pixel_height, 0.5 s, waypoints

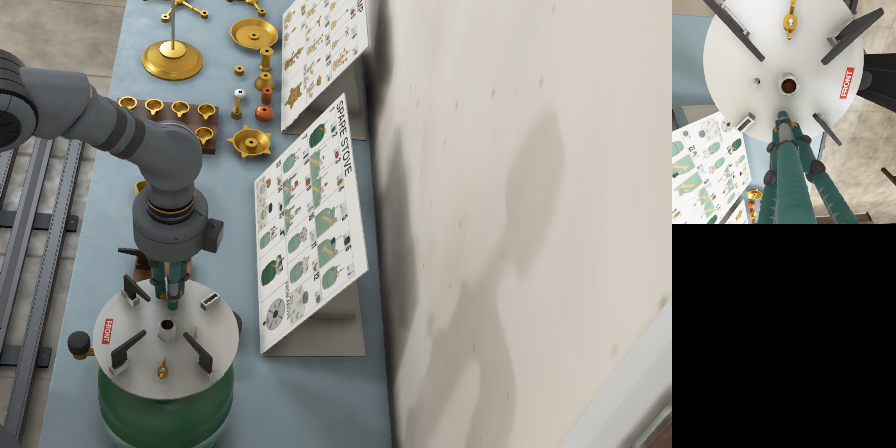R -86 1120 789, 1 100 -1, -69 0 -72, 16. Camera 1391, 11 76 65, 99 -15 0

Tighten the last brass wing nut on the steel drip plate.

R171293272502567500493
